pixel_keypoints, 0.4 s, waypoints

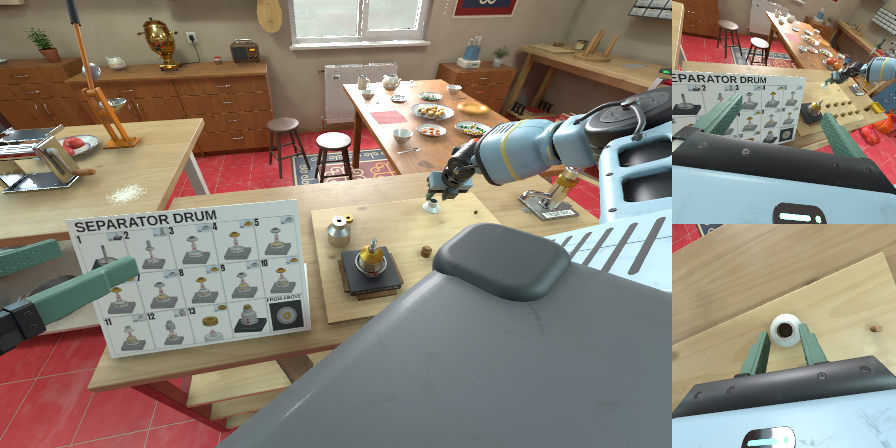R 328 -90 831, 0 32 95, 100 1 -1, 41. L -260 37 259, 32 -33 89, 95 12 -29, 110. Base. Head -38 44. Camera 582, 0 -72 -69

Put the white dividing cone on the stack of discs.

R611440530588465526605465526 L084689501 B500500500
